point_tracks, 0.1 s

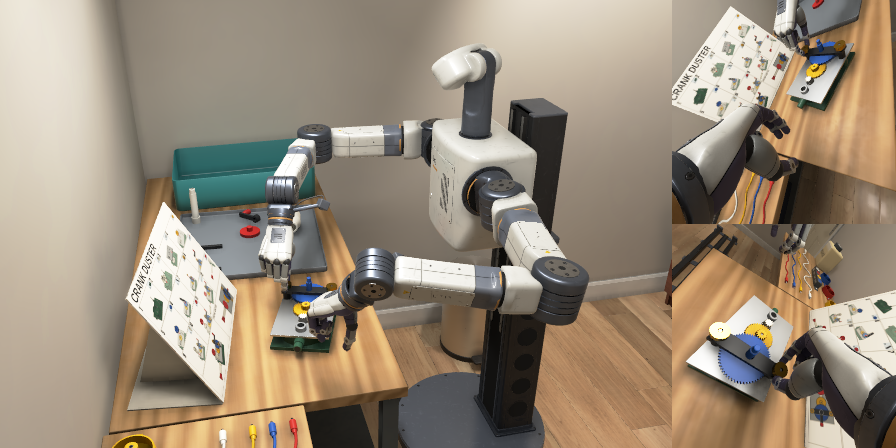R -120 141 1584, 2 89 46, -10 46 -88, 10, tips 15 29 124, 16 64 125, 7 44 69, -10 40 61, -21 39 55. L -1 226 1304, 2 89 46, 78 27 -57, 40, tips 15 -20 124, 23 -75 125, 6 -75 125, -10 -41 65, -22 -39 59. Base. Camera 926, -2 -89 -45
0: (281.7, 237.7, 1.529)
1: (285.8, 278.4, 1.597)
2: (283.7, 285.1, 1.570)
3: (0.015, 0.029, 0.124)
4: (0.016, 0.064, 0.125)
5: (0.007, 0.044, 0.069)
6: (-0.010, 0.040, 0.061)
7: (-0.021, 0.039, 0.055)
10: (333.2, 286.3, 1.249)
11: (346.5, 343.6, 1.287)
12: (322.8, 332.2, 1.321)
13: (0.015, -0.020, 0.124)
14: (0.023, -0.075, 0.125)
15: (0.006, -0.075, 0.125)
16: (-0.010, -0.041, 0.065)
17: (-0.022, -0.039, 0.059)
base: (0.000, 0.000, 0.000)

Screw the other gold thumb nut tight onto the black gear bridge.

0: (282.0, 237.6, 1.529)
1: (287.2, 279.6, 1.592)
2: (283.0, 283.7, 1.576)
3: (0.017, 0.041, 0.121)
4: (0.017, 0.051, 0.121)
5: (0.007, 0.044, 0.066)
6: (-0.010, 0.041, 0.058)
7: (-0.020, 0.039, 0.054)
10: (333.1, 286.5, 1.249)
11: (346.4, 343.8, 1.286)
12: (322.7, 332.4, 1.321)
13: (0.015, -0.019, 0.124)
17: (-0.021, -0.039, 0.059)
